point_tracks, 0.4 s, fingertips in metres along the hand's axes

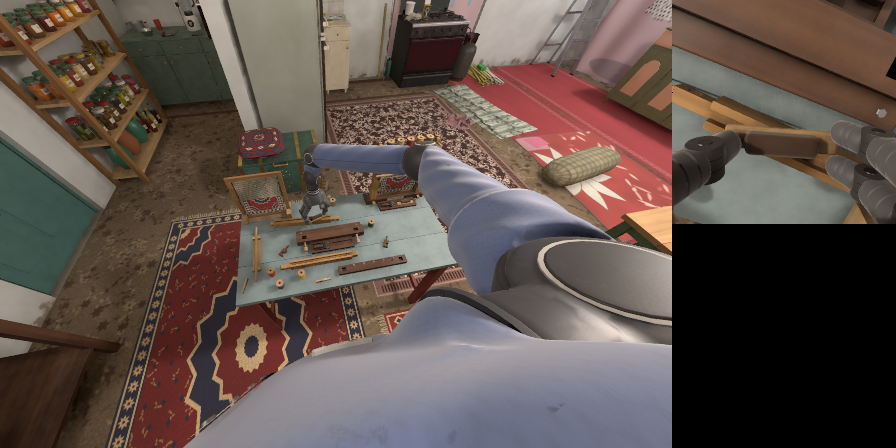R -104 -45 1169, 0 58 81, -87 40 -29, 71, tips 0 -46 177, 15 47 178, -15 47 178. Base. Head -23 53. Camera 998, 0 -59 -81
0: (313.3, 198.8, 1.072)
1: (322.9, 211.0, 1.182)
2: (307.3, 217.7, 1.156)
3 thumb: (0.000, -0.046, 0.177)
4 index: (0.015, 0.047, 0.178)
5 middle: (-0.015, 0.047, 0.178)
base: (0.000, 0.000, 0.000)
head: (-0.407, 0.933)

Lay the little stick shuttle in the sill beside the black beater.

0: (330.8, 213.9, 1.017)
1: (338.4, 227.2, 1.120)
2: (323.8, 230.9, 1.107)
3 thumb: (0.000, -0.037, 0.176)
4 index: (0.015, 0.040, 0.177)
5 middle: (-0.015, 0.040, 0.177)
head: (-0.405, 0.933)
